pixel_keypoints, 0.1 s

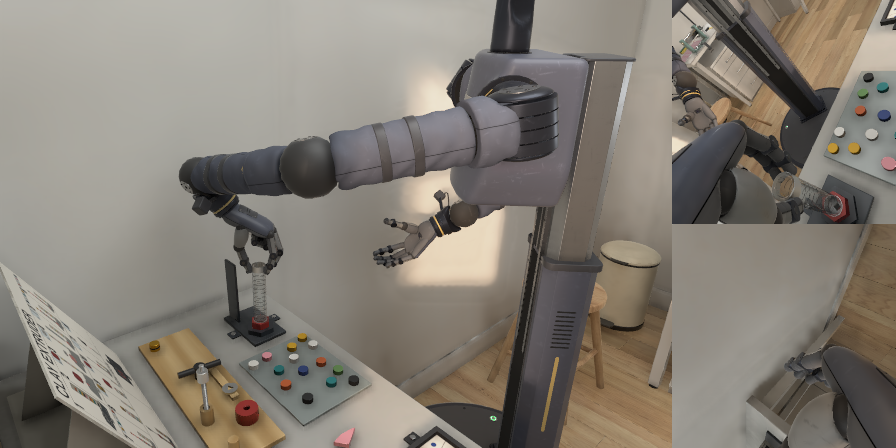R 124 39 1337, -97 -2 -25, -18 78 60, 96, tips 15 -12 123, 21 106 124, 4 106 125, -13 107 122, -28 104 102. L -161 89 1045, 0 93 38, -100 4 -8, 20, tips 15 -29 124, 23 -63 125, 6 -64 125, -11 -43 56, -22 -42 51. Base. Camera 638, 0 -93 -38

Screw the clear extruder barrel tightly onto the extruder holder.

R587521500t500500500 L418482500411563500434562501t500502500i500498500m500498500r500500500l500500500 B500500500
